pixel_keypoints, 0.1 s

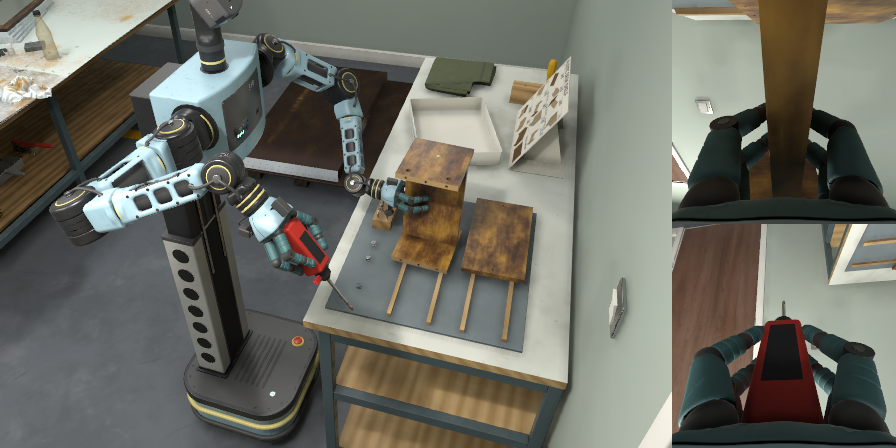R -48 61 1105, 69 69 20, 40 -61 69, 35, tips 18 -27 129, 19 24 130, -19 25 130, -19 -25 130. L 266 -70 1744, 93 22 -30, 37 -61 69, 9, tips 18 13 130, 19 -12 130, -19 -12 130, -19 13 131. Base. Camera 1277, -3 -76 -65

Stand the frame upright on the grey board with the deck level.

R427479500468557504478536495t500531486i500455472m500455472r500544472 L549440514589448515588453519t500471483i501545459m501545457r501454454 B500493481
